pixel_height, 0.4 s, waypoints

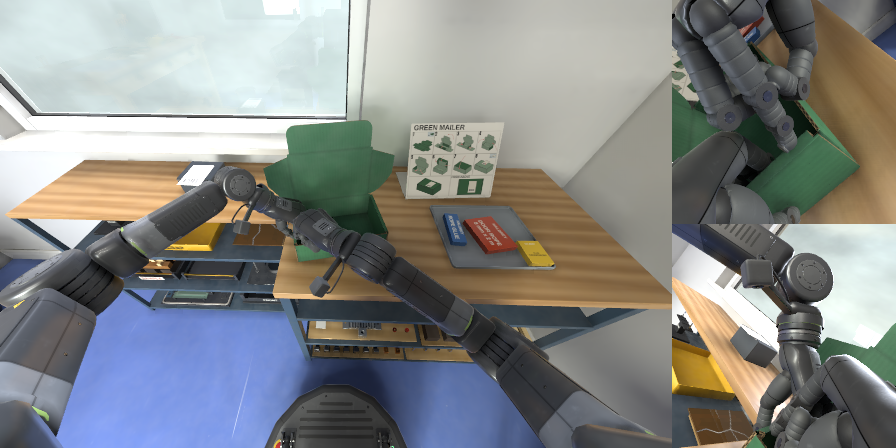R -93 431 355, -44 80 41, -58 -60 55, 0, tips 21 44 80, 17 49 125, 6 44 74, -10 40 66, -23 39 60. L -114 490 409, -1 99 11, -99 0 -11, 3, tips 15 -40 122, 20 -58 125, 4 -58 124, -12 -58 120, -28 -57 109. Base. Head 0 42. Camera 519, 0 73 68, 100 0 0

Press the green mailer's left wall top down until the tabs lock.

R299240070499500498500t500500500i500499500m500500500r500500500l500500500 L295236024500500500497t502476489i501516493m501511494r500501500l499500500 B500500500
